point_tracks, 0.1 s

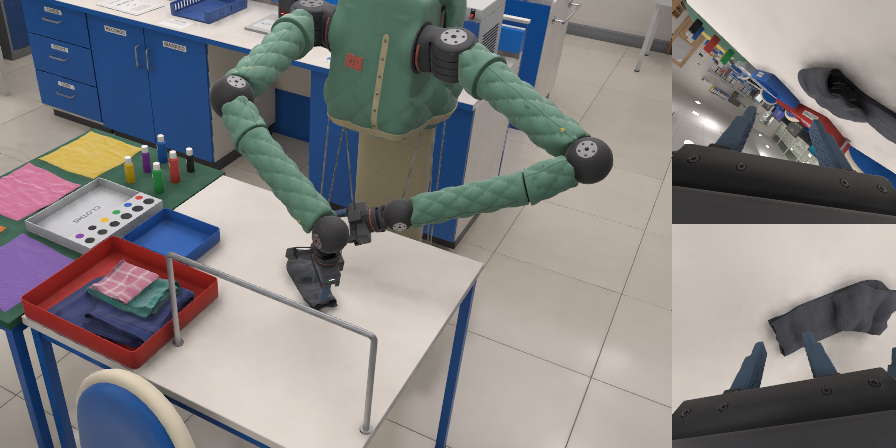R -40 162 1847, -13 66 74, -29 -74 61, 48. L -25 16 2015, -94 19 28, 3 87 -49, 69. Base. Camera 1242, 4 -83 -56
0: (324.9, 257.2, 1.758)
1: (322.8, 297.3, 1.826)
2: (315.5, 276.2, 1.867)
10: (367.1, 220.5, 1.981)
11: (326.3, 243.1, 1.993)
12: (325.5, 214.9, 2.037)
base: (0.000, 0.000, 0.000)

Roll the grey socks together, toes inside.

0: (333.0, 264.6, 1.755)
1: (330.3, 303.2, 1.827)
2: (322.1, 282.7, 1.864)
10: (367.8, 220.2, 1.982)
11: (325.2, 240.0, 1.982)
12: (327.9, 218.1, 2.048)
base: (0.000, 0.000, -0.001)
